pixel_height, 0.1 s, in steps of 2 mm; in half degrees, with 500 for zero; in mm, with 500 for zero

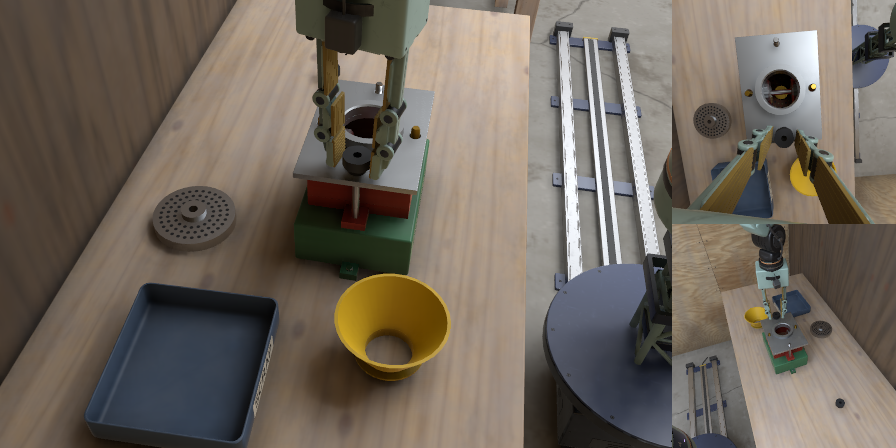R 30 541 652, 0 100 0, 91 0 -41, 44. Camera 1555, 1 72 70, 100 -1 0

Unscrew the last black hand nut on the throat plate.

R357149507500539500500
